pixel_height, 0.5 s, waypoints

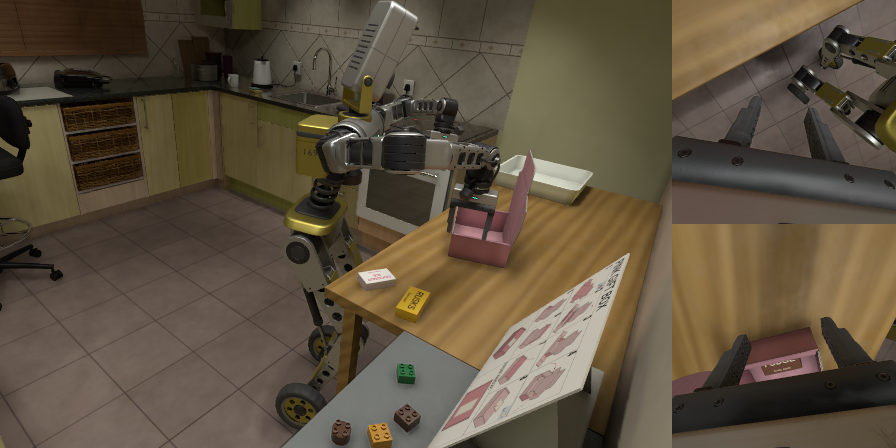R 389 493 1012, 1 100 0, -93 1 38, 81. L 396 460 1466, -8 97 -25, -97 -13 -21, 50. Base. Camera 611, 3 44 90, 100 -7 0

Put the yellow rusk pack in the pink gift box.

R439255102499508501496 L435165150500500500500 B500500500
